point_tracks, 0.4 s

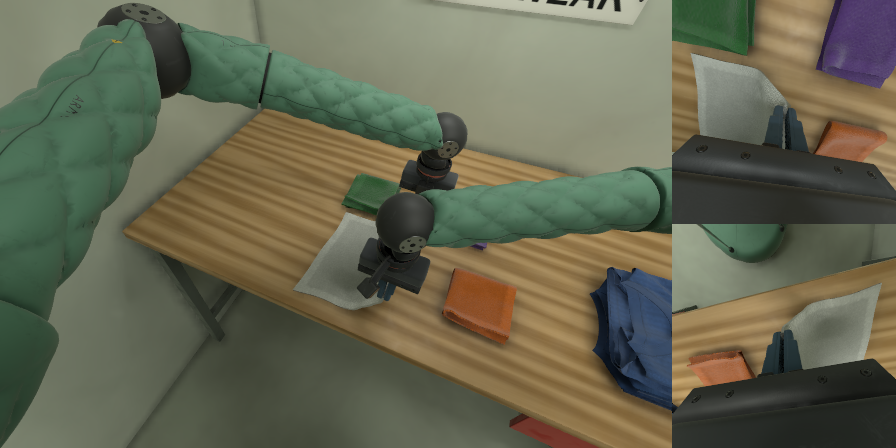R 95 133 638, -3 65 76, -91 -34 25, 3. L 197 -31 784, -3 65 76, 91 34 -25, 6. Base. Head 0 48. Camera 1492, 0 -66 -75
0: (394.6, 256.1, 0.546)
1: (389.6, 293.7, 0.635)
2: (378.5, 289.1, 0.640)
10: (430.1, 171.2, 0.692)
11: (422.7, 211.6, 0.780)
12: (412.2, 208.1, 0.787)
base: (0.000, 0.000, 0.000)
head: (-0.002, 0.839)

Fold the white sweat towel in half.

0: (384.2, 251.8, 0.551)
1: (382.1, 290.4, 0.638)
2: (372.3, 286.6, 0.644)
10: (422.6, 168.3, 0.696)
11: (418.2, 209.6, 0.782)
12: (407.2, 206.2, 0.789)
base: (0.000, 0.000, 0.001)
